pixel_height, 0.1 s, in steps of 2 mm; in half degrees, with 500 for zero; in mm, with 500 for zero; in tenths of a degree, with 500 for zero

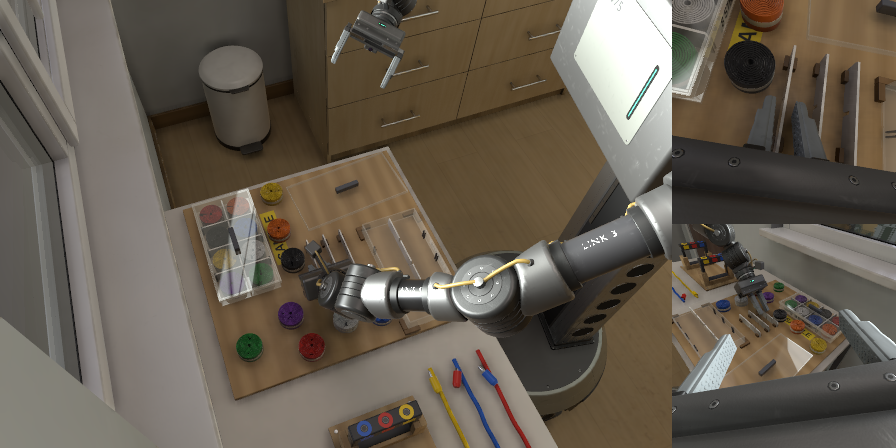R 52 840 960, -41 27 -87, -90 -30 33, 110. L -40 1087 601, -25 70 66, 93 0 36, 19. Base. Camera 1852, 0 83 55, 100 0 0

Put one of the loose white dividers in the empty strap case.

R360068506 L317267382500500500484 B500500500
